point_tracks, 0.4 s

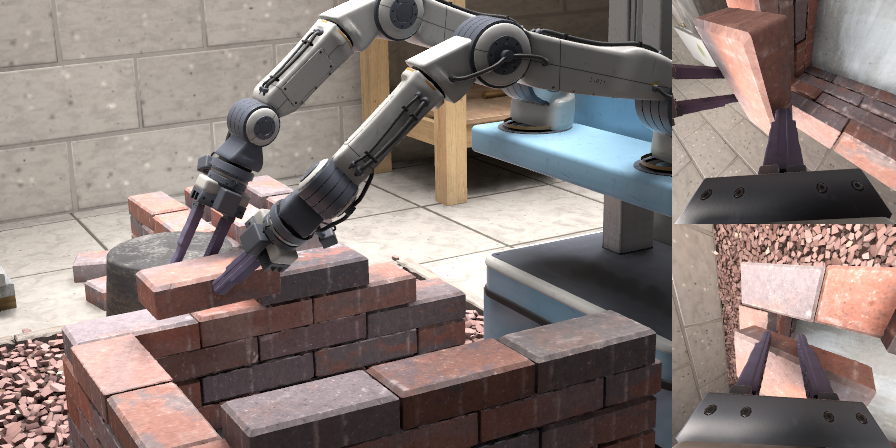R -228 65 1745, -41 91 5, 79 33 51, 36. L -166 89 1640, -64 56 53, 36 82 -44, 0. Camera 891, -4 -96 -28
0: (220.2, 194.3, 1.739)
1: (173.4, 258.8, 1.730)
2: (204.1, 270.0, 1.759)
10: (271.6, 238.5, 1.576)
11: (223.8, 289.7, 1.635)
12: (219.5, 278.1, 1.644)

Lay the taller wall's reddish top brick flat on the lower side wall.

0: (206.2, 191.3, 1.790)
1: (160.2, 253.6, 1.781)
2: (189.9, 264.8, 1.809)
10: (251.3, 228.7, 1.646)
11: (205.8, 275.6, 1.709)
12: (202.0, 263.5, 1.718)
